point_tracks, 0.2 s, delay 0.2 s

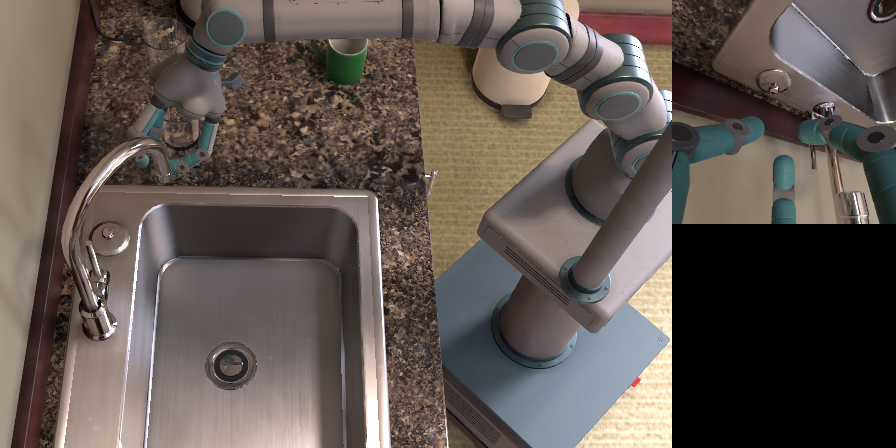R -284 -106 1422, -48 75 46, 32 63 -71, 34, tips 0 -31 177, 21 12 177, -21 12 177. Camera 2274, 7 -50 -86
0: (184.7, 93.0, 1.367)
1: (151.2, 145.5, 1.441)
2: (157.3, 165.6, 1.403)
3: (0.000, -0.031, 0.177)
4: (0.021, 0.012, 0.177)
5: (-0.021, 0.012, 0.177)

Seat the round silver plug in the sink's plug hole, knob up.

0: (162.4, 132.1, 1.406)
1: (128.2, 181.7, 1.477)
2: (136.8, 203.8, 1.436)
3: (0.000, -0.030, 0.179)
4: (0.026, 0.015, 0.179)
5: (-0.026, 0.016, 0.179)
